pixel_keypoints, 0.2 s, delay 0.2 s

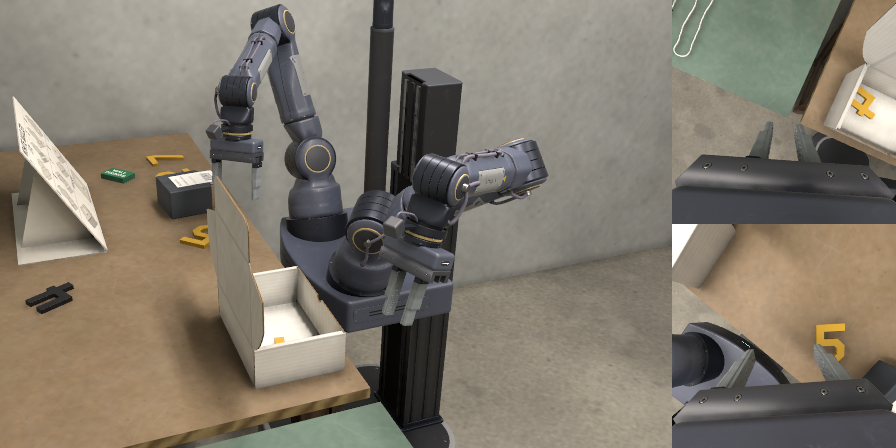R -224 -72 1753, -4 97 26, -92 -14 36, 84. L 100 141 1248, -27 94 20, -67 -34 67, 30. Base. Camera 844, 2 -90 -43

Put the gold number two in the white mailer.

R385347558402428557368416564 L583526500550621500572640500 B500500500
